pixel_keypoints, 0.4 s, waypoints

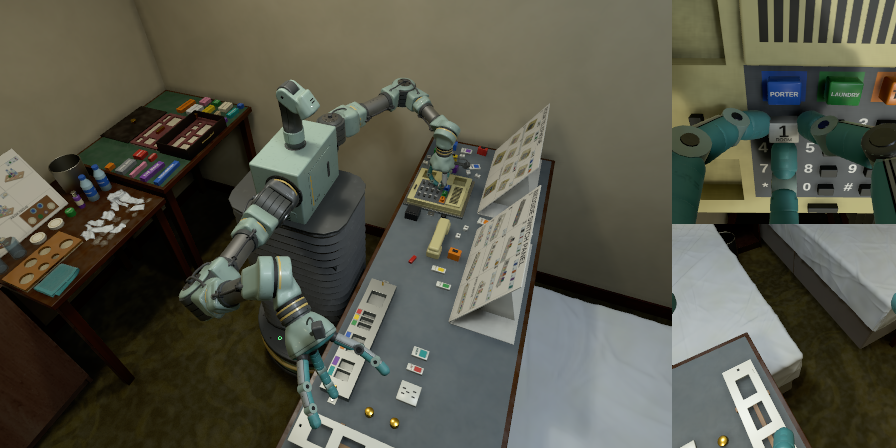R 13 294 754, 54 82 -17, -82 56 13, 142, tips 0 -82 147, 71 41 147, -71 41 147. L 409 -159 1713, 6 70 71, 11 71 -70, 15, tips 0 18 147, 16 -9 147, -8 -5 144. Base. Camera 1182, -6 -70 -71

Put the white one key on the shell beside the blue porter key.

R470661500545714500469784500t500500500m500500500 L605402500603445498600433503t500505500i504498500m497498500 B500500500
